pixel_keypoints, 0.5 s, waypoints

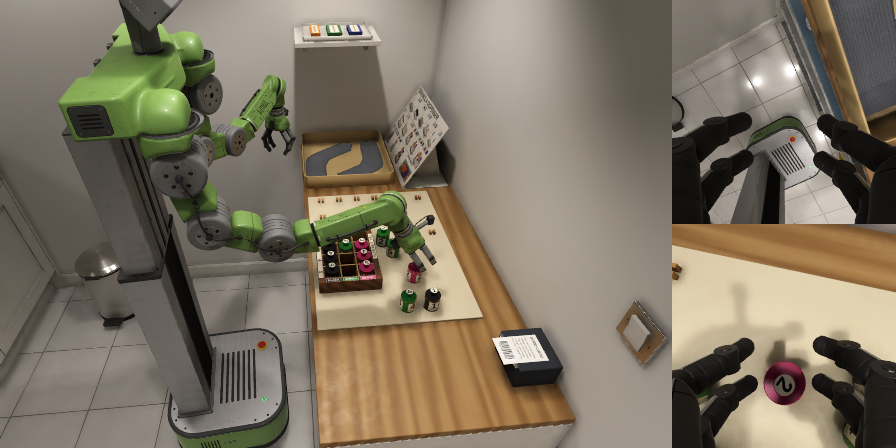R 259 101 1288, 47 56 68, 35 59 -73, 48, tips 18 -32 147, 18 32 147, -18 33 147, -18 -32 147. L -230 -307 1723, 0 78 63, 93 23 -29, 54, tips 18 35 147, 18 -35 146, -18 -35 146, -18 35 147. Base. Camera 992, 0 -77 -63

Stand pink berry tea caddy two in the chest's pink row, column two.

R569521506579546497585558515t500515499i500482498m500483498r500517498 L440345500452388499434383501t500499500i500500500m500500500r500500499 B500500500
